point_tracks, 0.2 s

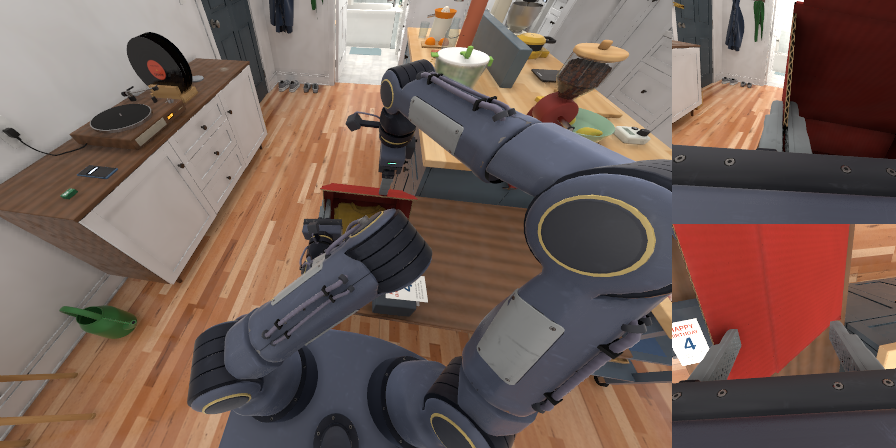R 124 -126 568, 3 43 90, 14 -90 42, 90. L -30 -64 706, 8 -84 54, 99 2 -11, 3. Base. Camera 688, 0 -61 -79
0: (393.5, 136.4, 0.460)
1: (382.6, 191.3, 0.545)
2: (384.9, 156.6, 0.591)
10: (321.1, 235.8, 0.642)
11: (328.9, 202.7, 0.705)
12: (321.8, 202.6, 0.708)
base: (0.000, 0.000, 0.000)

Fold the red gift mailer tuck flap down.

0: (392.1, 143.3, 0.465)
1: (381.5, 196.5, 0.550)
2: (383.9, 161.6, 0.596)
10: (321.3, 235.7, 0.642)
11: (329.2, 202.6, 0.706)
12: (321.4, 202.6, 0.708)
